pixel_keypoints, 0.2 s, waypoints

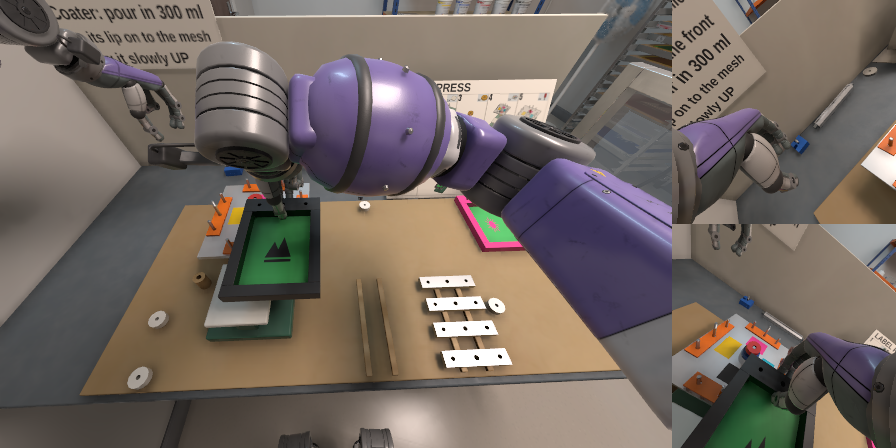R -92 -34 390, 0 66 75, -5 -75 66, 24, tips 16 28 124, 24 67 125, 7 67 125, -10 43 56. L -363 -206 480, 0 64 77, -22 75 -63, 38, tips 15 -20 125, 24 -74 125, 6 -74 126, -10 -41 66. Base. Head -3 50. Camera 462, 0 -65 -76

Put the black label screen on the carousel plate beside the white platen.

R391382444415491467418472445t502527490i498487496m499486495r500500500 L292255499320367495341345503t500500500i500500500m500500500r500500500 B500500500
